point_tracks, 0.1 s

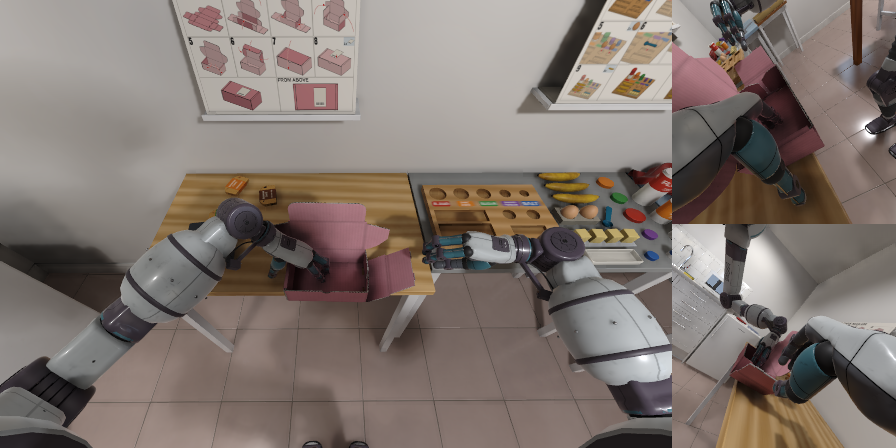R 245 90 671, -71 30 64, -70 -45 -56, 30, tips 21 32 153, 30 83 154, 6 83 155. L -109 144 767, -4 61 79, -100 -4 -2, 119, tips 21 14 152, 30 -129 154, 6 -130 154. Base. Head 0 52. Camera 718, 0 -62 -79
0: (485.6, 247.8, 0.594)
1: (439.0, 263.0, 0.685)
2: (428.9, 255.4, 0.657)
3: (0.021, 0.032, 0.153)
4: (0.030, 0.083, 0.154)
5: (0.006, 0.083, 0.155)
10: (293.1, 251.3, 0.673)
11: (271.9, 273.0, 0.766)
12: (321.1, 274.7, 0.769)
13: (0.021, 0.014, 0.152)
14: (0.030, -0.129, 0.154)
15: (0.006, -0.130, 0.154)
base: (0.000, 0.000, 0.000)
head: (0.000, 0.907)

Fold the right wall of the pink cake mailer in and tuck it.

0: (485.3, 247.8, 0.595)
1: (439.0, 263.1, 0.686)
2: (428.8, 255.4, 0.658)
3: (0.022, 0.032, 0.153)
4: (0.030, 0.083, 0.155)
10: (294.9, 252.9, 0.680)
11: (271.6, 274.1, 0.770)
12: (320.5, 276.9, 0.777)
13: (0.021, 0.014, 0.151)
15: (0.006, -0.129, 0.156)
head: (-0.002, 0.908)
